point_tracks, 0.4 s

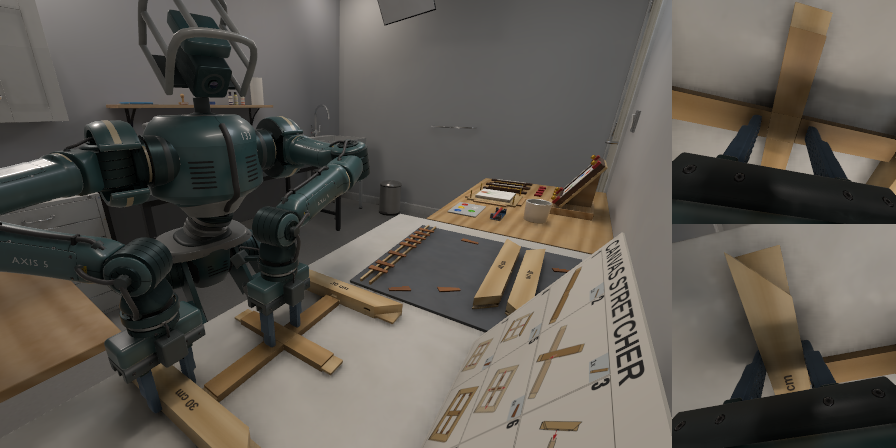R -247 250 474, 2 94 35, 57 -30 76, 43. L -100 199 595, -1 93 36, 59 -28 76, 56. Base. Camera 422, 0 -94 -35
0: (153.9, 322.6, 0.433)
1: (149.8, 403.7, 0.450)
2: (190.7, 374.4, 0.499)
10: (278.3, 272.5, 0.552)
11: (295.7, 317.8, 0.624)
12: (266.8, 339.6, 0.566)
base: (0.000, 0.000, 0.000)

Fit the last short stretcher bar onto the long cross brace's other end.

0: (156.9, 322.4, 0.435)
1: (156.2, 399.8, 0.457)
2: (190.3, 375.4, 0.498)
10: (278.7, 274.8, 0.552)
11: (296.0, 319.8, 0.624)
12: (267.2, 341.8, 0.566)
